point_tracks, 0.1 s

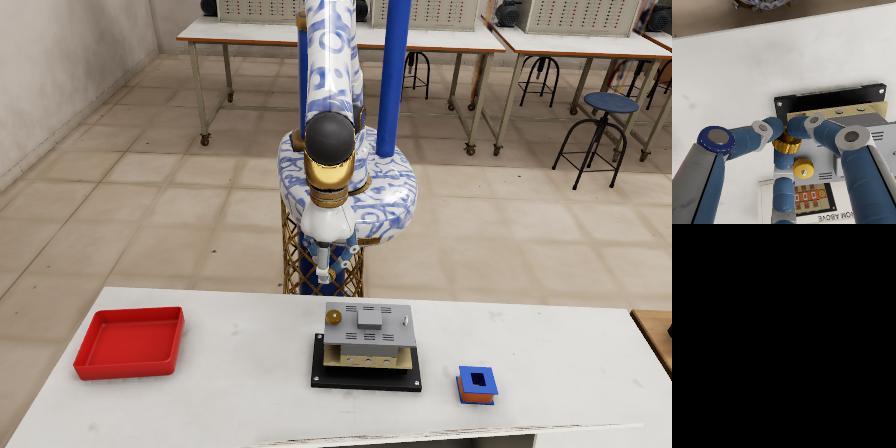R -14 79 819, -2 80 60, 77 40 -50, 10, tips 0 -10 146, 10 6 145, -16 9 147. Base. Camera 703, 3 -81 -59
0: (327.6, 212.3, 0.747)
1: (320.4, 264.1, 0.827)
2: (333.4, 271.8, 0.812)
3: (0.000, -0.010, 0.146)
4: (0.010, 0.006, 0.145)
5: (-0.016, 0.009, 0.147)
base: (0.000, 0.000, 0.000)

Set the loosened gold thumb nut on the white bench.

0: (314.6, 216.0, 0.765)
1: (312.9, 266.4, 0.845)
2: (316.8, 273.6, 0.830)
3: (-0.001, -0.003, 0.143)
4: (0.002, 0.007, 0.142)
5: (0.001, -0.002, 0.137)
